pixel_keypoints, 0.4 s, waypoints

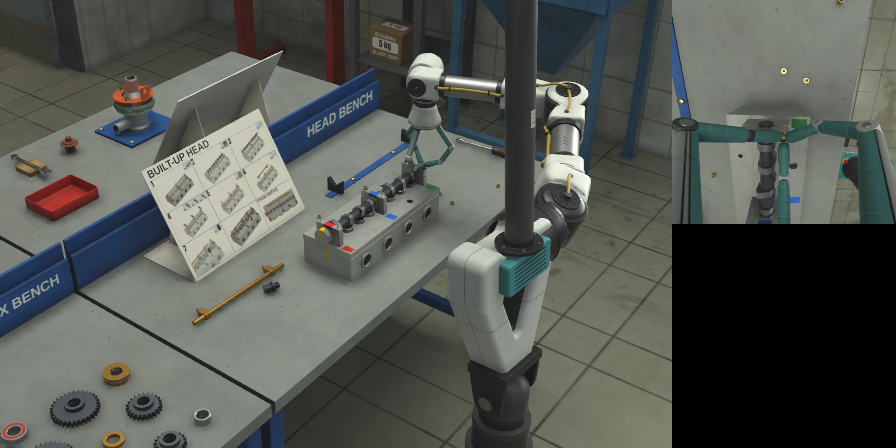R 231 -136 2529, 2 84 54, 40 49 -78, 7, tips 0 -11 168, 8 4 168, -8 4 168. Base. Camera 1388, -2 -84 -54

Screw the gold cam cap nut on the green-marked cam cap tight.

R586363500584420499586425502t500508495i491495493m509495493 B500500500
